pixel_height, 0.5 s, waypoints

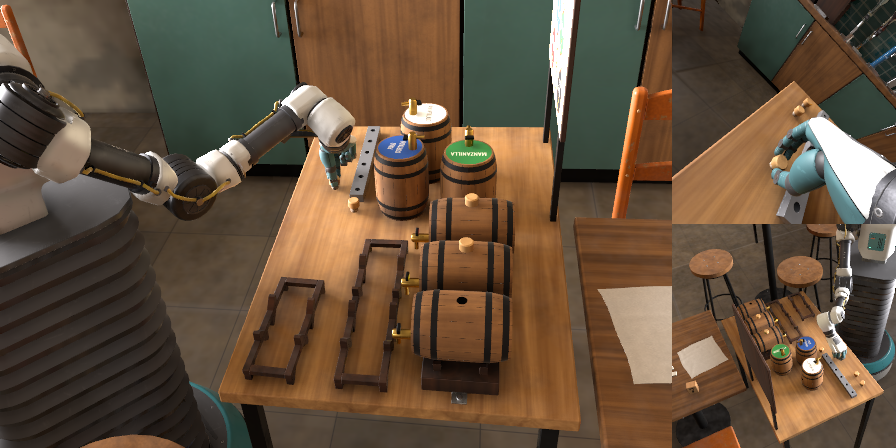R -90 889 1341, 0 100 0, -2 0 100, 17, tips 15 29 124, 24 60 126, 7 62 125, -10 40 65, -21 39 59. Base. Camera 918, -6 60 79, 100 10 0

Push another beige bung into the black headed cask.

R333176029500501501485t501513496i498492498m499495498r500500494l501501495 B500500500
